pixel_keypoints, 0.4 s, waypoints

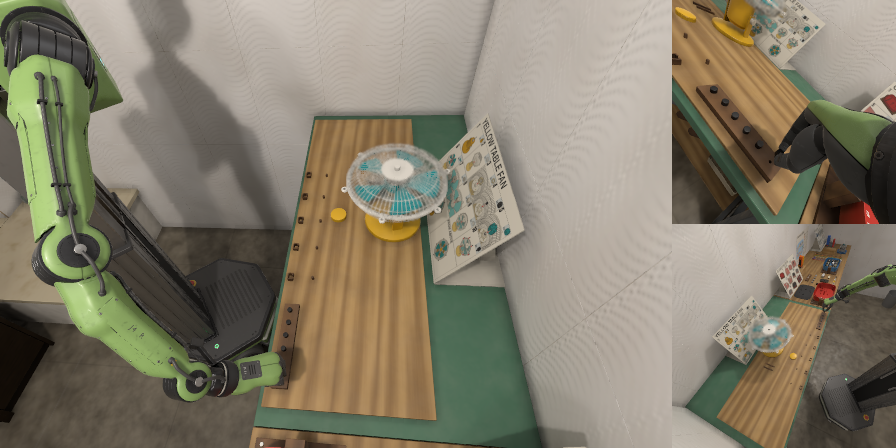R -139 345 788, 18 57 80, 93 -36 4, 0, tips 15 37 125, 16 59 125, 7 44 64, -10 42 57. Base. Camera 887, -7 -61 -79

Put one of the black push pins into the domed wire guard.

R423699500438722499446717499t502517493i503483494m500500499r500501499 B500500500
